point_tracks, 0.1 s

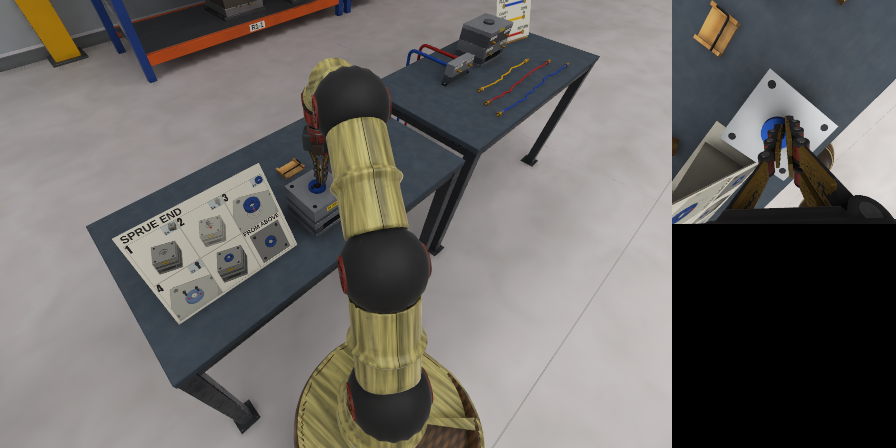R -48 -154 1057, 0 61 79, 99 8 -6, 4. Camera 910, 0 -62 -79
0: (318.7, 146.3, 0.962)
1: (316.4, 175.5, 1.058)
2: (323.8, 176.0, 1.056)

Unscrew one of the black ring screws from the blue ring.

0: (318.7, 147.2, 0.964)
1: (314.1, 176.1, 1.060)
2: (326.1, 177.0, 1.058)
